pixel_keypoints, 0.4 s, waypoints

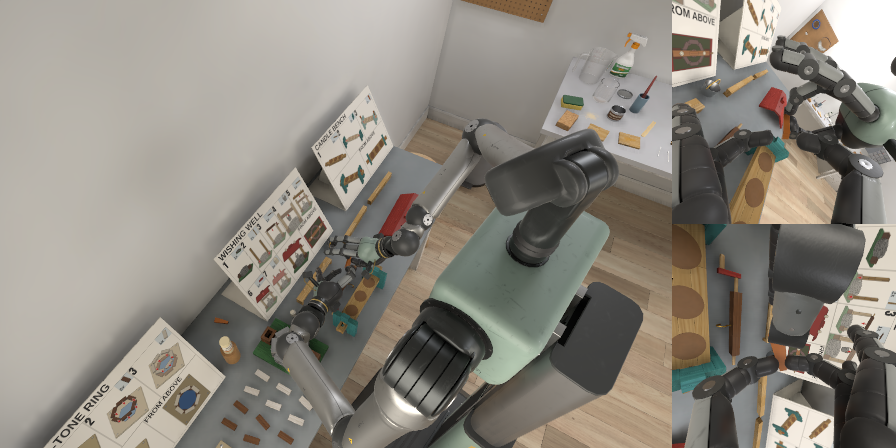R 38 108 1306, -64 25 72, -71 -54 -45, 5, tips 0 -15 129, 23 77 145, 0 8 130, -23 78 145. L 26 136 1284, 46 -60 65, 67 -25 -70, 24, tips 0 22 129, 23 -99 132, 0 -19 131, -23 -99 133. Base. Camera 1295, 1 -59 -81

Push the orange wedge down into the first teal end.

R538538500513552498509548501t500505498i500500500m500493496r500500500 L490603503512561505505563500t500498500i500496497m500500500r500496497 B500500499
